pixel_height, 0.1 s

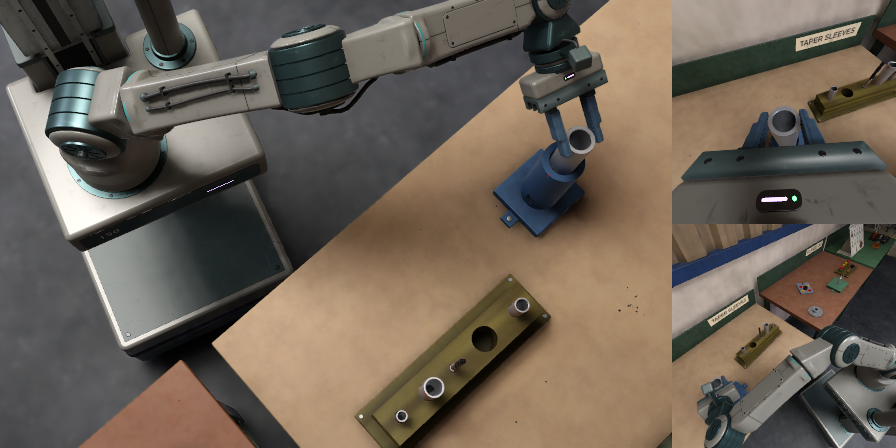R 374 1211 451, 37 56 -74, -90 0 -44, 43. Camera 1478, 1 97 26, 100 -1 0

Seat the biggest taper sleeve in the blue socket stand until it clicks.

R572147236500500500489
